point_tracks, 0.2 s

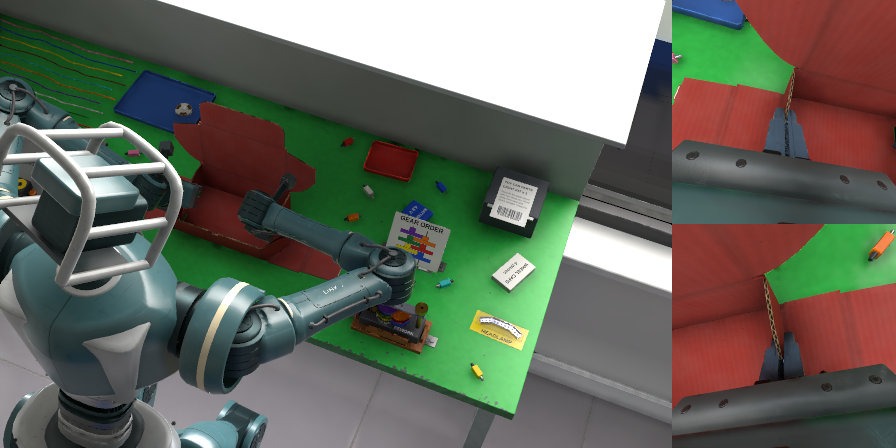R -120 5 1837, 15 16 98, 93 30 -19, 3. L -314 -78 1846, 23 -7 97, 93 32 -20, 2. Base. Camera 1511, 3 -59 -81
0: (266.4, 216.2, 1.720)
1: (274.1, 223.8, 1.840)
2: (284.0, 227.1, 1.835)
10: (165.3, 188.5, 1.730)
11: (193.6, 188.2, 1.844)
12: (184.5, 185.0, 1.848)
base: (0.000, 0.000, 0.000)

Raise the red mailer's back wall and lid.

0: (267.5, 218.3, 1.725)
1: (275.7, 225.7, 1.844)
2: (284.3, 228.5, 1.840)
10: (166.2, 188.3, 1.732)
11: (196.9, 190.0, 1.845)
12: (182.5, 184.8, 1.852)
